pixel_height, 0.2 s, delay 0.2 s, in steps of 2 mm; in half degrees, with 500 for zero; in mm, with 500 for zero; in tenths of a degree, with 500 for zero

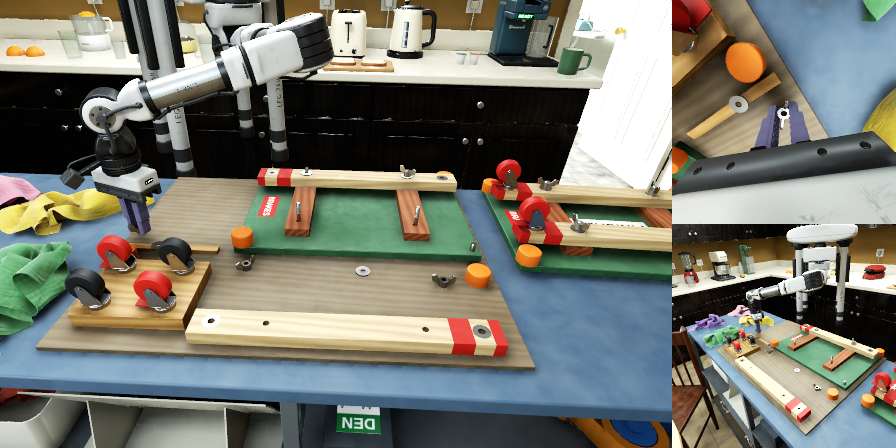R -375 425 654, 0 100 0, -93 0 38, 15. Base. Camera 1263, 1 54 84, 100 -2 0

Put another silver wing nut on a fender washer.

R173200437500500500486 B500500500
